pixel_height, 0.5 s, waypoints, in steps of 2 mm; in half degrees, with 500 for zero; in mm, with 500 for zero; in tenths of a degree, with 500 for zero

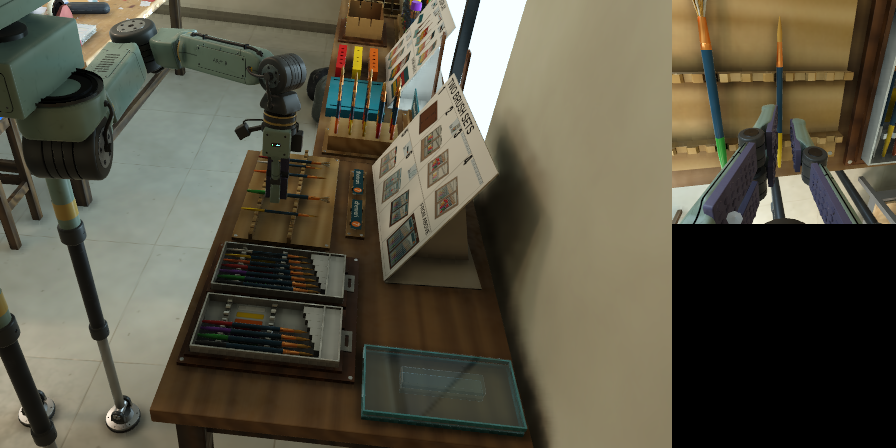R -63 646 933, -1 99 -15, -5 -15 -99, 11. Base. Camera 1517, 6 61 79, 100 -10 0

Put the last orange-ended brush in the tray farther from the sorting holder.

R284160433516500499500
